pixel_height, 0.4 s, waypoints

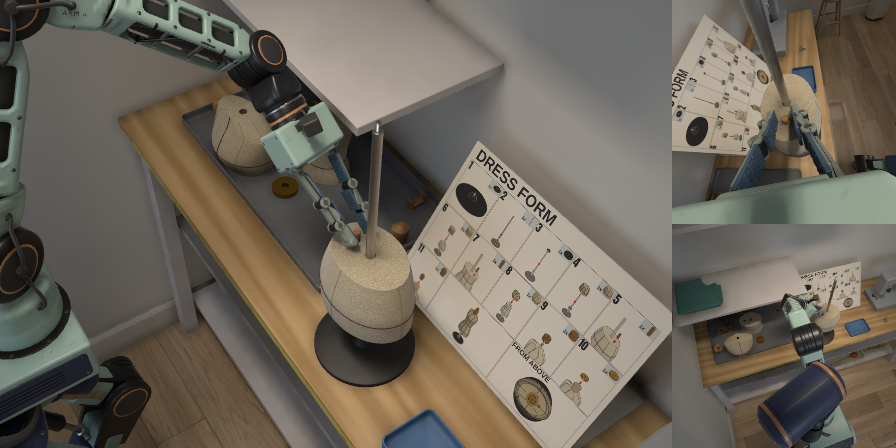R 36 909 794, 51 68 -52, -71 0 -70, 26. Base. Camera 1168, 1 75 66, 100 -1 0

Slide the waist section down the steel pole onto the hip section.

R342208271497494495500 B500500500
